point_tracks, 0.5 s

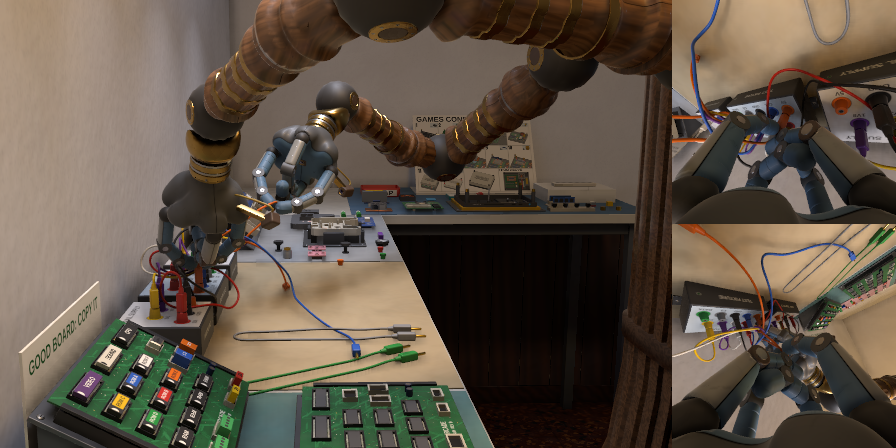R -101 -32 1305, -37 71 -61, 5 -64 -77, 0, tips 0 22 145, 9 0 173, 0 -23 104, -9 0 173. L -218 69 1233, -19 80 57, 35 60 -72, 0, tips 0 -21 148, 12 -11 171, 0 24 106, -9 -11 171. Base. Camera 383, 0 -98 -18
0: (303.1, 157.4, 1.378)
1: (275.3, 208.0, 1.313)
2: (275.1, 200.2, 1.297)
3: (0.000, 0.022, 0.145)
4: (0.009, 0.000, 0.173)
5: (0.000, -0.023, 0.104)
6: (-0.009, 0.000, 0.173)
10: (204.8, 205.2, 1.164)
11: (199.3, 270.6, 1.226)
12: (196.6, 262.6, 1.240)
13: (0.000, -0.021, 0.148)
14: (0.012, -0.011, 0.171)
15: (0.000, 0.024, 0.106)
16: (-0.009, -0.011, 0.171)
base: (0.000, 0.000, 0.000)

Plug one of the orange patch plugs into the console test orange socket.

0: (301.2, 157.9, 1.380)
1: (273.5, 208.5, 1.314)
2: (273.3, 200.7, 1.299)
3: (0.000, 0.025, 0.139)
4: (0.002, 0.000, 0.168)
5: (0.000, -0.024, 0.108)
6: (-0.001, 0.000, 0.168)
10: (202.5, 199.3, 1.173)
11: (198.3, 266.0, 1.231)
12: (195.5, 258.4, 1.246)
13: (0.000, -0.026, 0.143)
14: (-0.008, -0.001, 0.161)
15: (0.000, 0.025, 0.114)
16: (0.009, 0.000, 0.161)
base: (0.000, 0.000, -0.001)
